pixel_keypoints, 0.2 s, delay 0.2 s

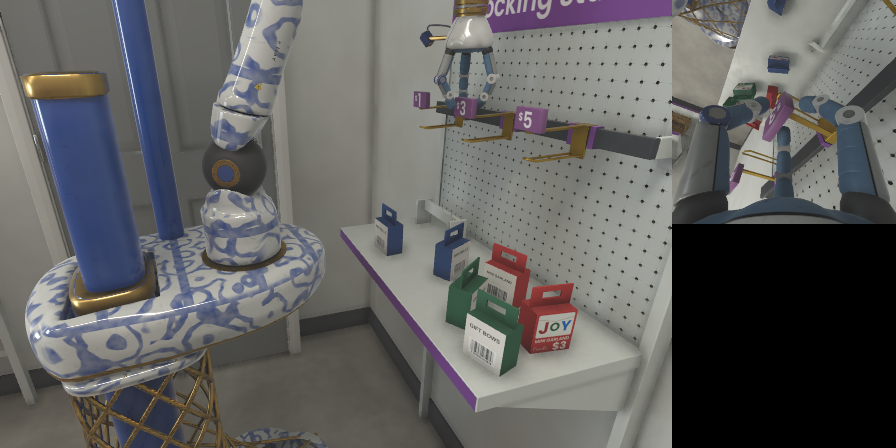R 253 -244 802, 5 91 40, 95 -16 26, 39, tips 0 -27 147, 24 14 147, -24 14 147. Base. Camera 461, -2 -93 -38

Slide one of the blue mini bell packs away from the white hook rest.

R619188489601294488632289484t500499500i500500501m500499500 B500500500
